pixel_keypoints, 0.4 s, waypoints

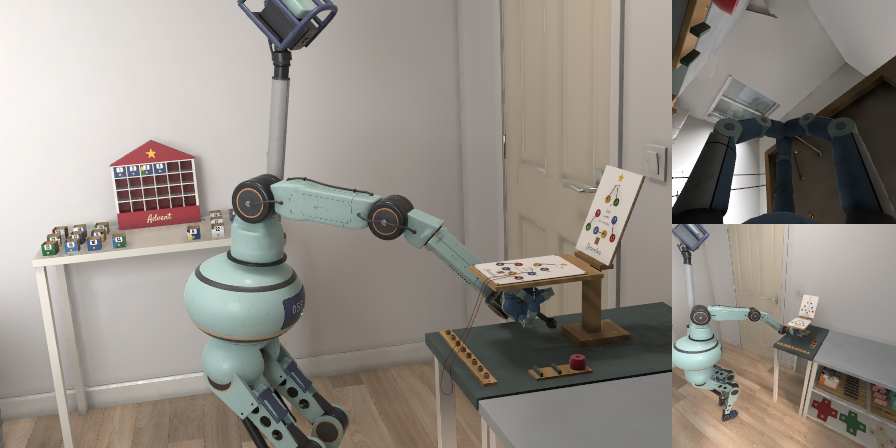R 426 168 1699, 4 -7 -100, 9 -99 8, 0, tips 0 -5 133, 7 4 134, -7 4 134. Base. Camera 1517, -7 -97 -24

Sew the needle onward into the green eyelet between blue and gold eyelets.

R681616504697633505697619504t500507495i490495492m510495492 B500500500
